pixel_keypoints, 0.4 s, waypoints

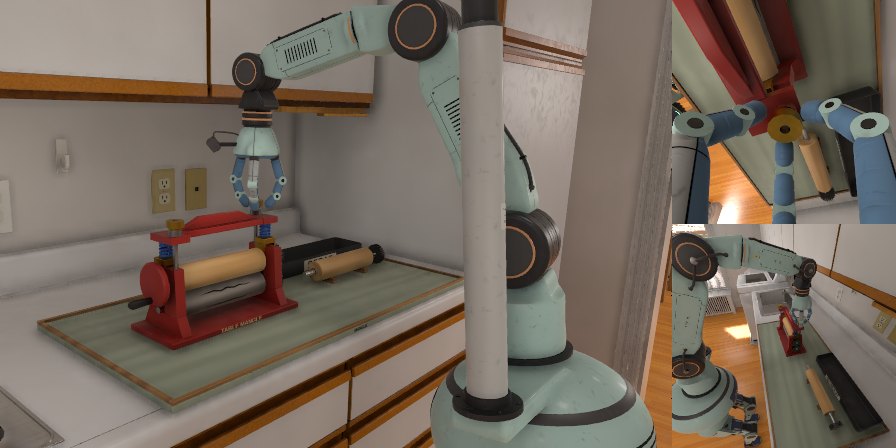R -161 -46 1167, -3 98 20, 0 -20 98, 35, tips 0 -26 146, 22 13 146, -22 13 147. Base. Camera 426, 4 -98 -21

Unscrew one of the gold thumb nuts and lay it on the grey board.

R421376500409466511431464490t500500500i500500500m500499500
